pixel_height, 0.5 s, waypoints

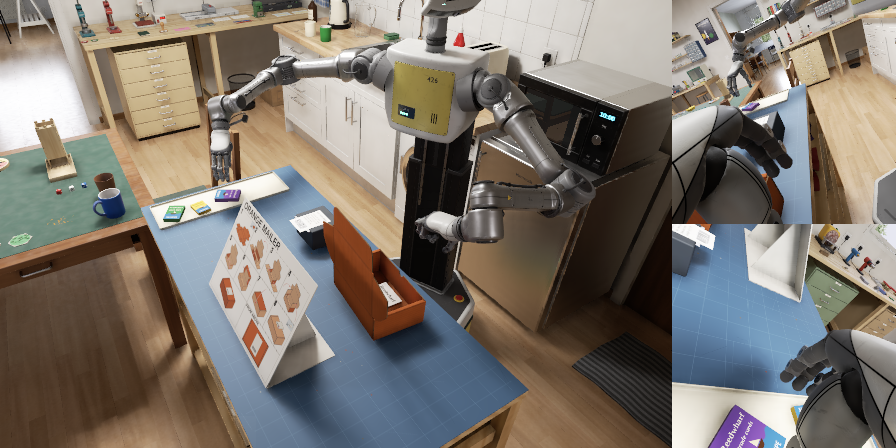R -408 877 1537, 0 100 -3, 1 -3 -100, 89, tips 10 -2 134, 25 104 136, 7 104 135, -11 105 132. L 270 820 1042, -2 94 35, 72 26 -64, 58, tips 13 -14 134, 25 -88 135, 7 -88 135, -11 -44 71. Base. Camera 992, -1 59 81, 100 1 0

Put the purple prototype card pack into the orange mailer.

R228189036501500500499t500500500i500500500m500500500r500500500 L435239172500500500501t500499500i500501500m500500500r500500500 B500500500
